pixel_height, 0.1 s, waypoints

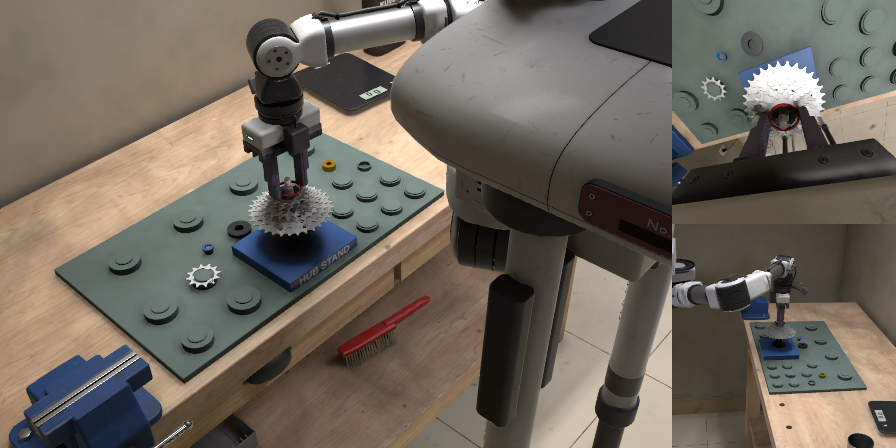R -112 693 989, 0 100 -1, 76 1 65, 41. Base. Camera 840, -3 62 79, 100 6 0

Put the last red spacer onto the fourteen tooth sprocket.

R287183145501500501481 B500500500
